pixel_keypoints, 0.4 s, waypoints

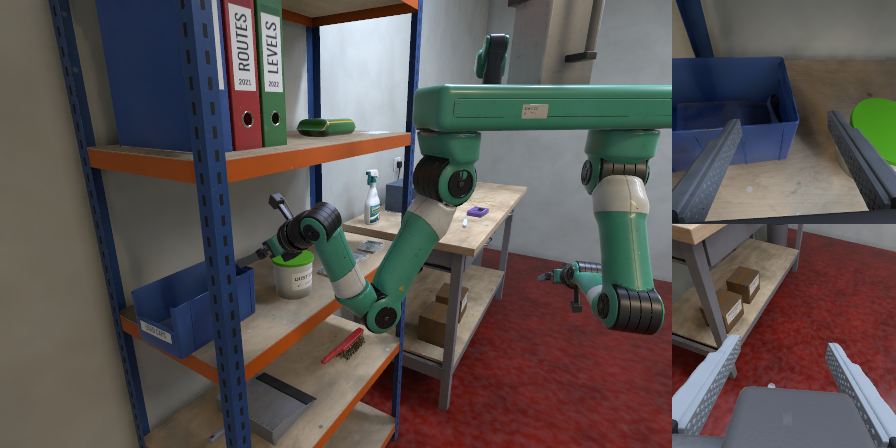R 688 176 1167, 25 21 94, 96 8 -27, 80. L -182 69 872, -64 29 71, 60 -40 70, 80. Base. Camera 1457, 0 -96 -30

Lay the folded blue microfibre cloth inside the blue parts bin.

done
